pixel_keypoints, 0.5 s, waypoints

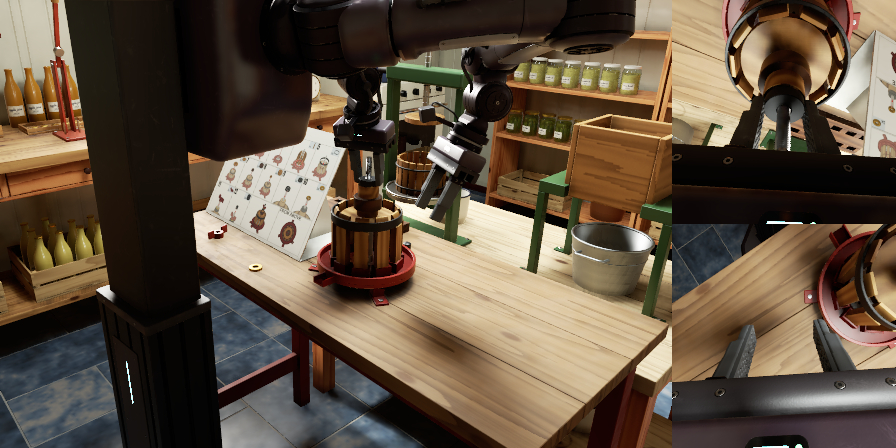R 167 -29 1004, -43 87 24, -25 -37 90, 55. L 66 -94 1138, 12 81 58, -88 -18 44, 36. Base. Camera 564, 1 -93 -38

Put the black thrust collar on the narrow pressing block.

R624384500 L526348501516426503547433498 B500500500
